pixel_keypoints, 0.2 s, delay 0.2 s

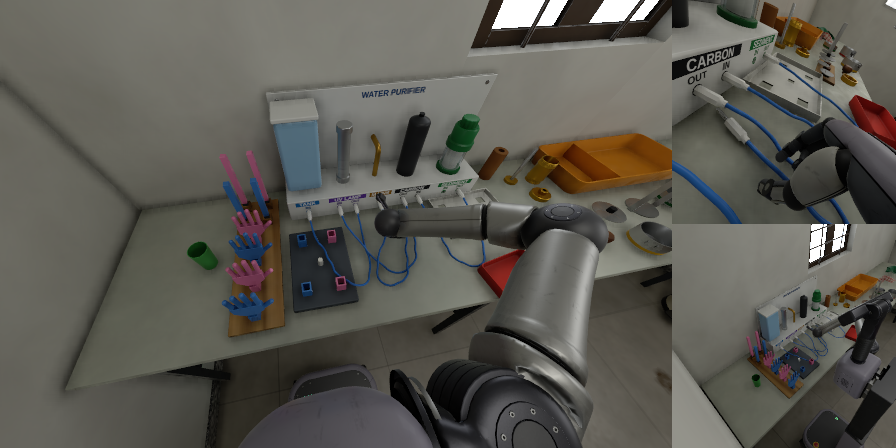R 217 16 722, -4 21 98, 100 -7 5, 14, tips 12 21 105, 12 58 105, 5 37 62, -8 34 55. Base. Head -11 53. Camera 624, 0 -60 -80

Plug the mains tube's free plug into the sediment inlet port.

R573485540558497538571500529t500500500i500500500m500500500r500500499 B500500500
